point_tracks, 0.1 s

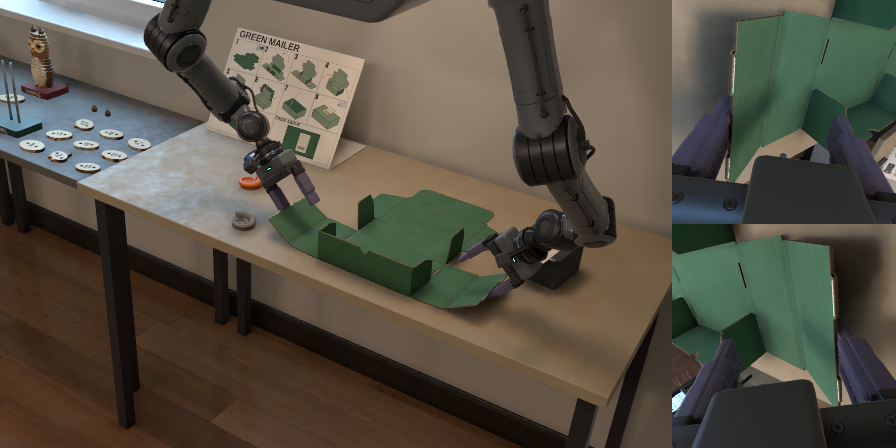R 288 102 1680, -58 43 69, 58 81 -2, 80. L -80 -41 1892, 51 86 6, 64 -34 -69, 80. Base. Camera 973, 5 -87 -50
0: (522.2, 249.3, 1.597)
1: (463.7, 253.4, 1.681)
2: (492.7, 294.0, 1.679)
10: (272.1, 159.3, 1.885)
11: (313.4, 197.1, 1.858)
12: (286.1, 212.7, 1.927)
base: (0.000, 0.000, 0.000)

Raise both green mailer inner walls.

0: (516.7, 241.6, 1.597)
1: (458.8, 247.3, 1.681)
2: (488.3, 287.5, 1.678)
10: (276.9, 155.5, 1.872)
11: (317.8, 194.5, 1.847)
12: (289.6, 209.3, 1.915)
